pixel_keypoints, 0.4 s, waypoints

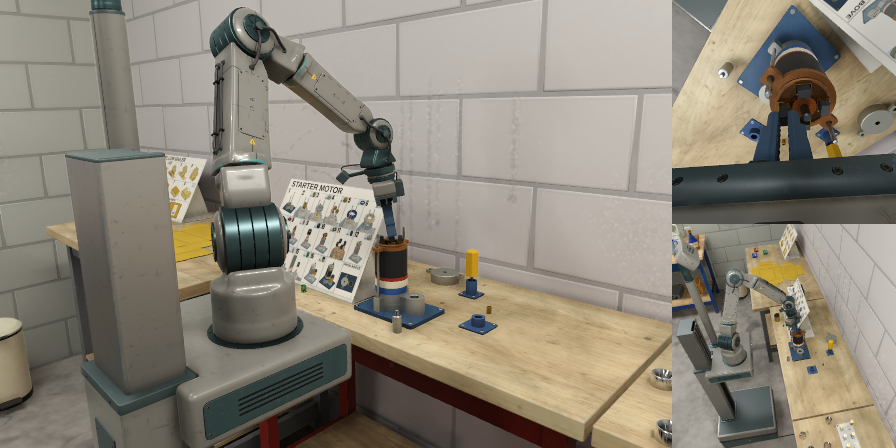R 128 15 1237, 20 96 21, 2 -22 97, 8. Base. Camera 500, -3 -97 -22

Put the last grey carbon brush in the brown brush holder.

R544440503554516505553513499 B500500500
